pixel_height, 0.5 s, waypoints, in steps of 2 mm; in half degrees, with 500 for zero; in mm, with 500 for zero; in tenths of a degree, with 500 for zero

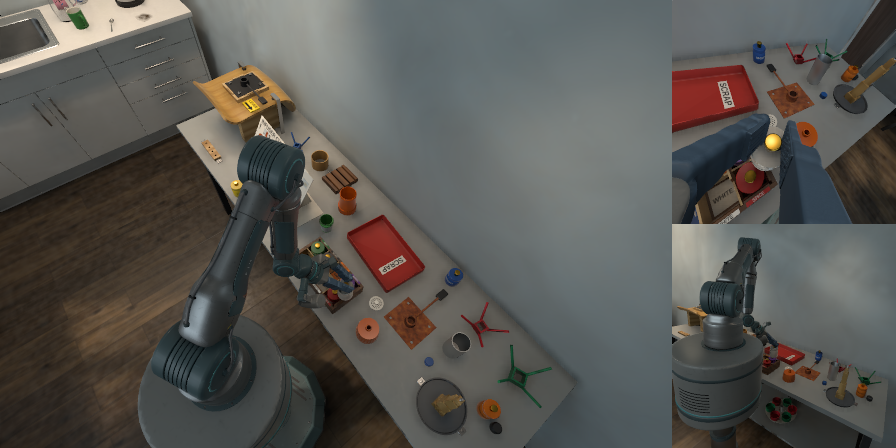R 59 1058 411, 75 65 -8, -10 0 -100, 19. Base. Camera 2090, 2 85 53, 100 -2 0

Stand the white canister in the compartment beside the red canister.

R326269506500477503481 B500500500
